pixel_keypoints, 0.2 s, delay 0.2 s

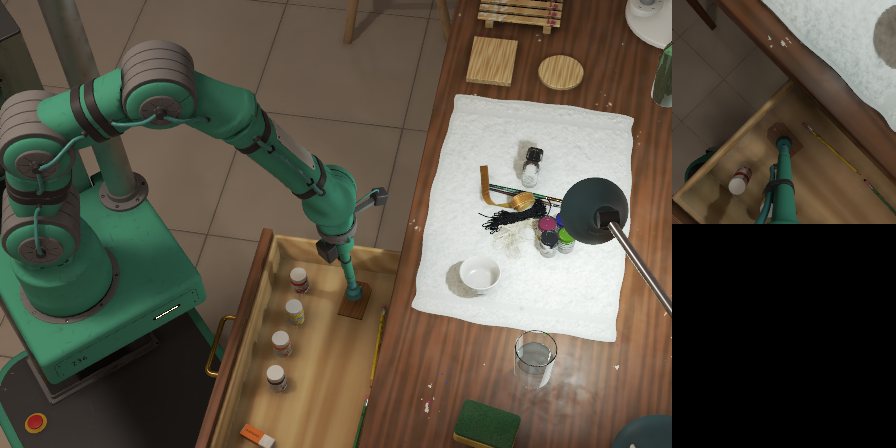R 34 130 2092, 15 58 80, 67 54 -51, 40. Camera 1787, -7 -59 -81

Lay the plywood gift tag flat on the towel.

R515559509516606504522616514
